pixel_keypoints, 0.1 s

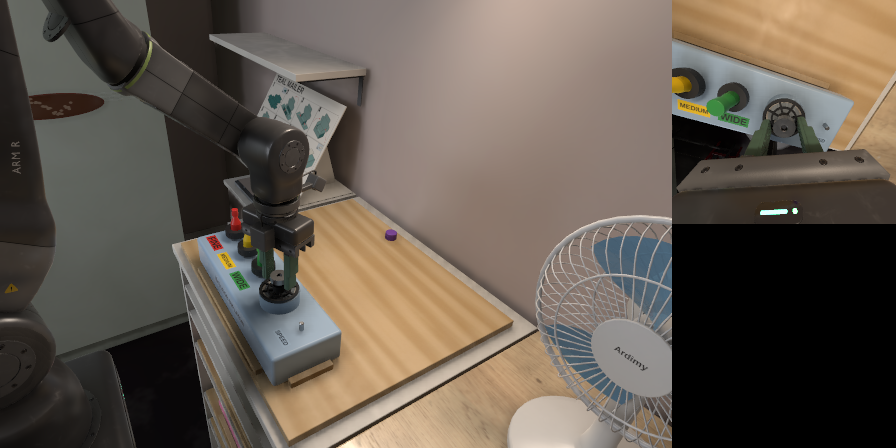R -95 86 717, -5 85 52, 81 34 -47, 38. Base. Camera 1464, 5 -85 -52

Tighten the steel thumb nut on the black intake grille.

R441483501426572484460578518 B500500500
